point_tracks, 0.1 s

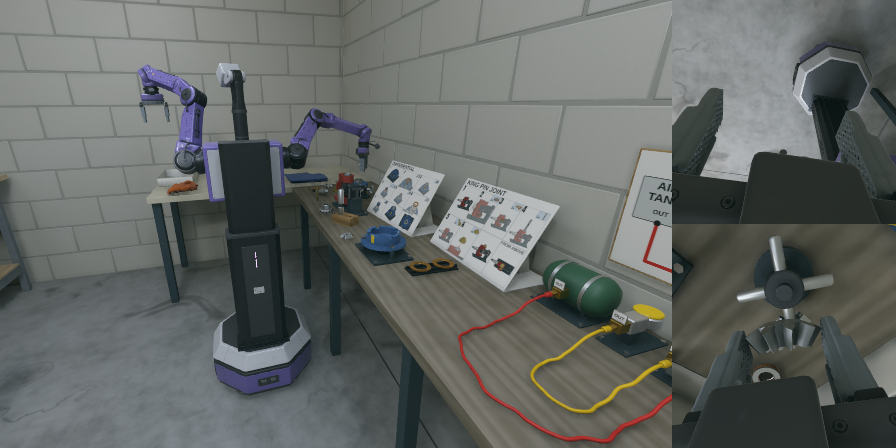R 167 -344 2040, 1 94 34, 31 -32 89, 57. L -909 -528 1698, 1 94 34, 95 -11 28, 94. Base. Camera 556, -1 -94 -34
0: (362.7, 146.5, 2.000)
1: (360.9, 167.7, 2.006)
2: (363.9, 165.5, 2.075)
10: (151.1, 93.5, 1.657)
11: (168.0, 118.6, 1.714)
12: (143.2, 119.1, 1.682)
base: (0.000, 0.000, 0.000)

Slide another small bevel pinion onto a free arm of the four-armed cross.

0: (362.9, 146.9, 2.001)
1: (361.0, 167.9, 2.012)
2: (363.6, 166.0, 2.072)
